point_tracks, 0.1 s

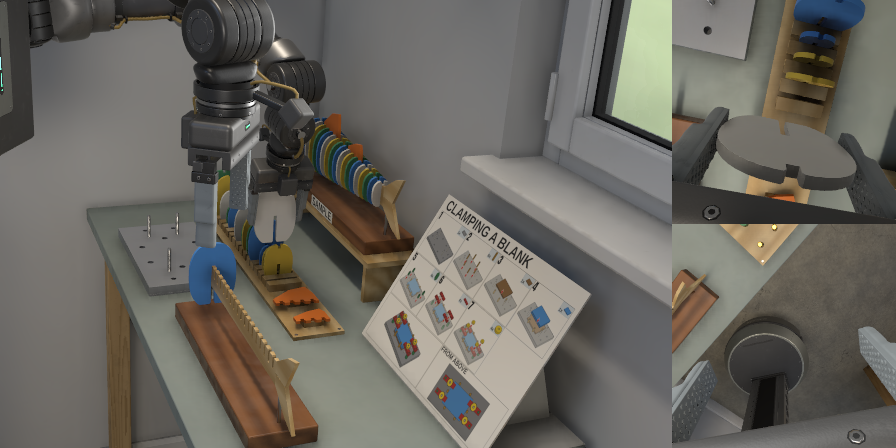R -125 -9 1068, -7 93 37, -19 35 -92, 110. L -116 -16 1830, -16 80 58, 92 -8 37, 82. Base. Camera 835, 7 -93 -37
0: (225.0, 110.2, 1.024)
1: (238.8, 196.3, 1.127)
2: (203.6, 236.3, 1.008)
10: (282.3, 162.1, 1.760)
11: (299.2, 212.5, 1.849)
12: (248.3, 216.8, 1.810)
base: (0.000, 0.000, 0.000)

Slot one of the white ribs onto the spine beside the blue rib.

0: (224.7, 111.2, 1.023)
1: (238.7, 197.2, 1.127)
2: (203.4, 237.5, 1.008)
10: (267.3, 153.0, 1.706)
11: (283.4, 205.5, 1.794)
12: (233.8, 209.3, 1.758)
